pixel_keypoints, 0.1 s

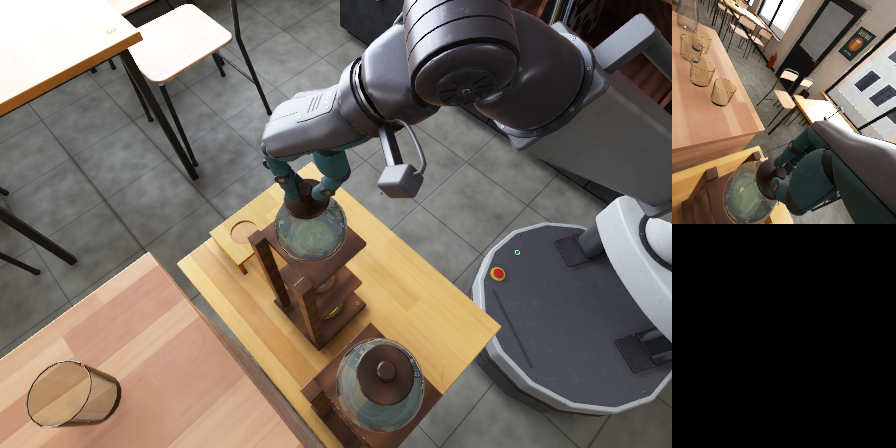R -33 -40 445, -1 47 88, -97 -22 11, 12, tips 15 34 121, 23 61 123, 6 61 122, -8 30 71, -17 31 63. Base. Camera 789, -2 -47 -88

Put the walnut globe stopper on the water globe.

R461328499478448501461442498t500503499i500499500m500499500r500500499l501500500 B500500500
